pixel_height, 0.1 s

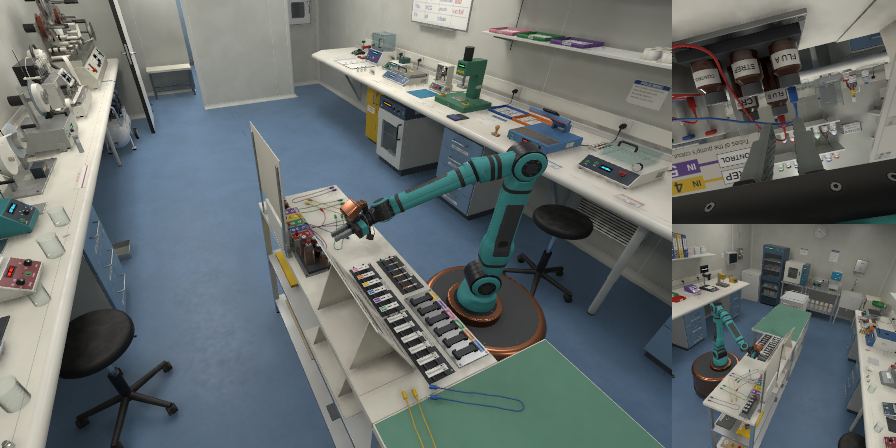R -6 859 1101, -86 26 -43, 45 0 -89, 20. Camera 981, 0 59 81, 100 1 0

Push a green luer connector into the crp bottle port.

R337227132509493484500
